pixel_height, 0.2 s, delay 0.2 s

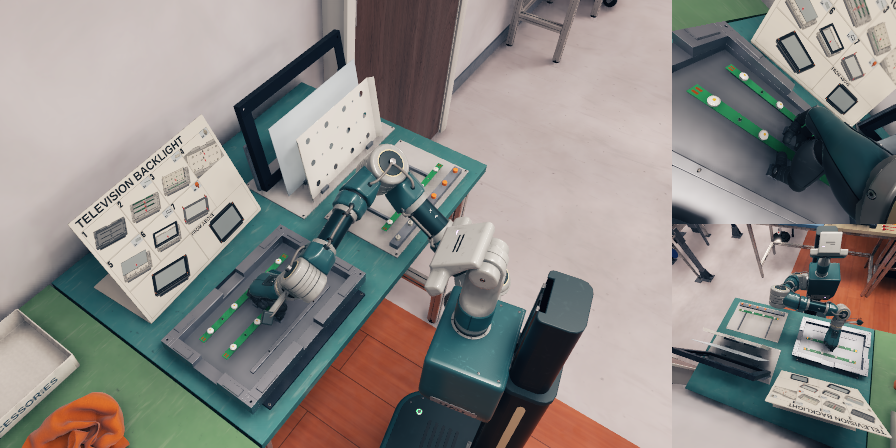R -167 1193 752, 0 100 2, -82 -1 57, 7, tips 18 30 107, 18 60 108, 7 45 65, -10 42 58, -22 41 52. Base. Camera 1205, -1 76 65, 100 1 0

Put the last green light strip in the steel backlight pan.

R267309012500500500504t500499500i499505500m500499508r500497504l500499504 B500500500
